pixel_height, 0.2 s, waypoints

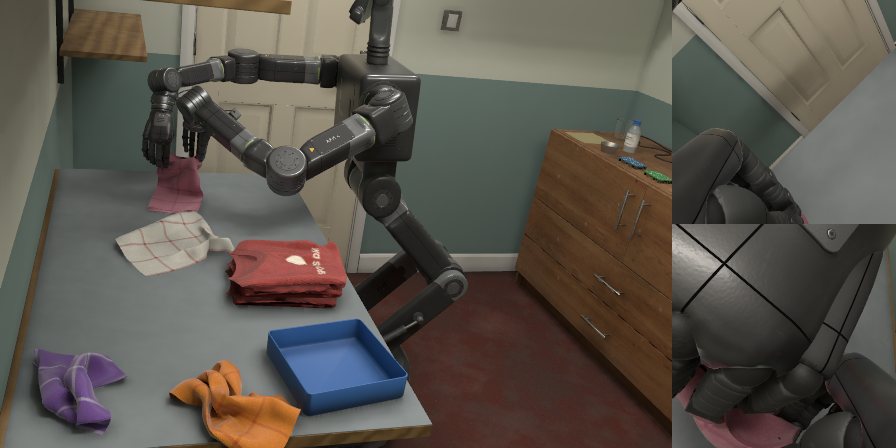R -389 691 1872, -2 99 15, 10 16 -98, 0, tips 16 42 123, 21 57 126, 4 56 125, -12 51 122, -27 53 109. L -289 663 1883, -2 99 13, 6 13 -99, 0, tips 15 -40 126, 18 -48 125, 5 -49 127, -12 -47 122, -28 -49 109. Base. Camera 784, 5 40 92, 99 -13 0

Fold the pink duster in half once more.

R163161094501500500500t502516493i500487496m500495498r500500500l500500500 L201154122501500501500t502472489i502513495m500509495r500499500l500500500 B500500500
